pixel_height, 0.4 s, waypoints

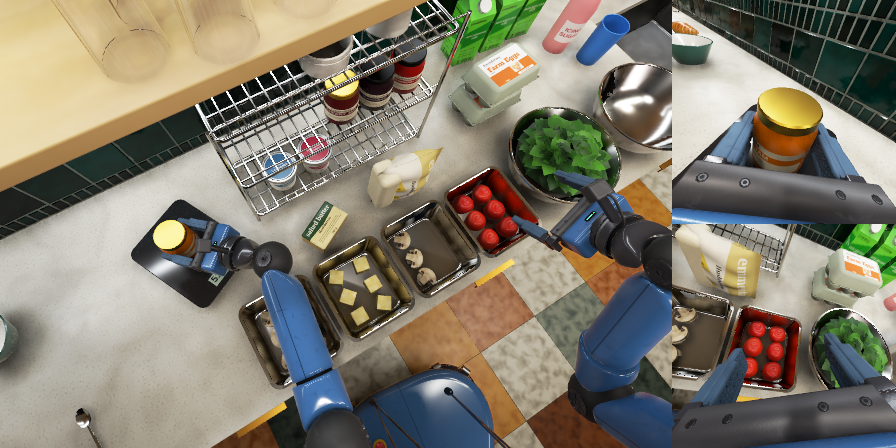R 373 576 240, -25 71 66, 63 -40 67, 94. L -321 708 205, -93 26 26, 27 0 96, 67. Camera 777, 1 95 32, 100 -1 0

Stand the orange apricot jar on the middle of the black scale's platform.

R542200201 L178239066500500500514
